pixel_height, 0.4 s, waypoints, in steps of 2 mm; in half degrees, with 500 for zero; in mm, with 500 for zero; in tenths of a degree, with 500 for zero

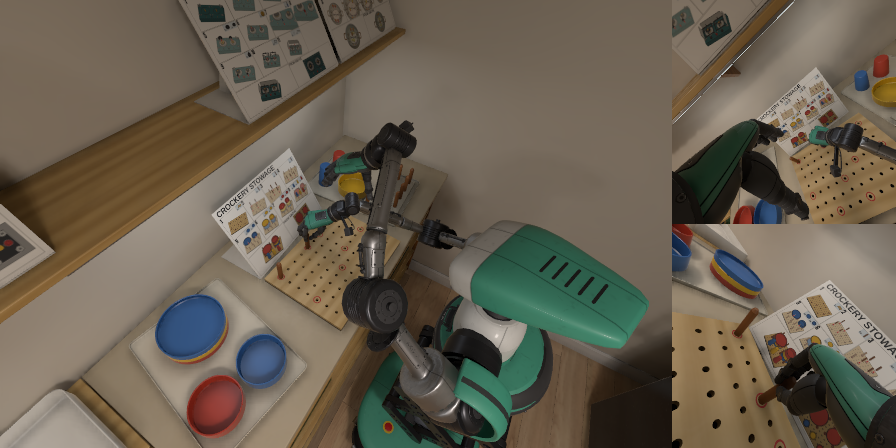R -66 925 732, -26 97 4, -96 -25 -14, 5, tips 14 42 122, 22 58 127, 0 65 128, -10 40 66, -22 39 60. L 60 569 625, 0 100 0, 83 0 -55, 96, tips 15 12 123, 21 -106 124, 4 -106 125, -13 -107 122, -28 -104 102. Base. Camera 1895, 3 75 66, 100 -4 0

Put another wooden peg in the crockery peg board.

R309237484500500500495t499509497i500499500m502491496r500500500l500500500 L350186663 B500500500
